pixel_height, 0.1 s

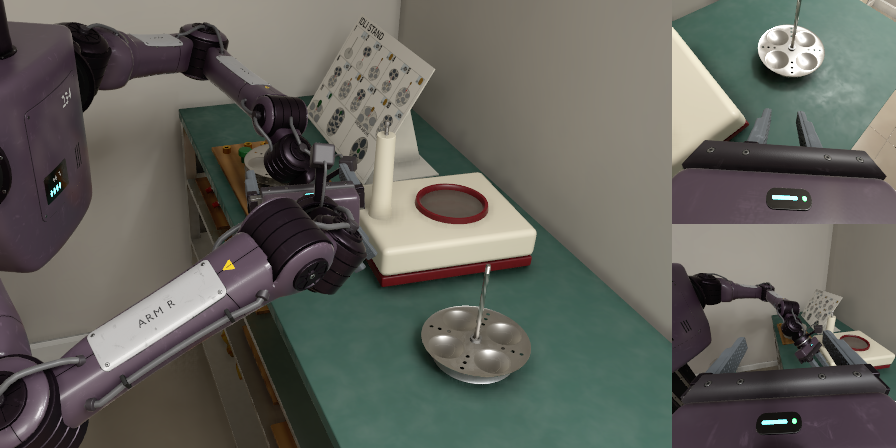R -30 470 878, -18 9 98, 98 -2 18, 110. L 74 726 1077, 62 71 -33, -47 0 -88, 36. Base. Camera 837, 2 52 85, 100 -4 0

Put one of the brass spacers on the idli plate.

R297176368 L340241119500494500500 B500500500
